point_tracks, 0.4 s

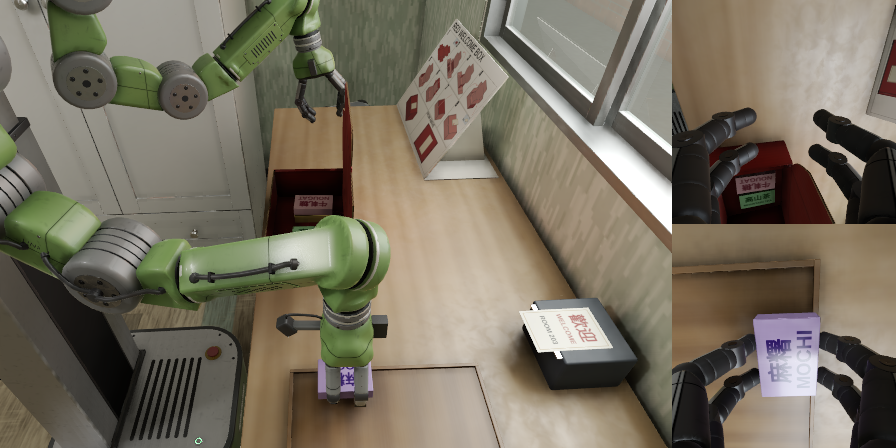R 14 226 660, 0 77 64, -2 -64 77, 50, tips 18 -29 146, 18 36 146, -18 37 146, -18 -29 146. L -25 -271 1070, 22 78 58, 97 -19 -12, 50, tips 19 33 147, 18 -33 147, -18 -33 147, -18 33 147. Base. Camera 646, 0 -76 -65
0: (345.6, 325.5, 0.583)
1: (345.5, 398.2, 0.633)
2: (343.9, 355.4, 0.687)
3: (0.018, -0.029, 0.146)
4: (0.018, 0.036, 0.146)
5: (-0.018, 0.037, 0.146)
6: (-0.018, -0.029, 0.146)
10: (311.8, 60.1, 1.000)
11: (338.8, 106.7, 1.066)
12: (310.2, 113.1, 1.074)
13: (0.019, 0.033, 0.147)
14: (0.018, -0.033, 0.147)
15: (-0.018, -0.033, 0.147)
16: (-0.018, 0.033, 0.147)
base: (0.000, 0.000, 0.000)

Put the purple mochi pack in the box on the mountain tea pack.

0: (346.4, 307.7, 0.559)
1: (345.7, 379.9, 0.615)
2: (344.4, 345.6, 0.657)
3: (0.018, -0.020, 0.144)
4: (0.018, 0.023, 0.144)
5: (-0.018, 0.023, 0.144)
6: (-0.018, -0.016, 0.143)
10: (311.5, 60.0, 1.000)
11: (338.7, 106.6, 1.066)
12: (310.0, 113.1, 1.075)
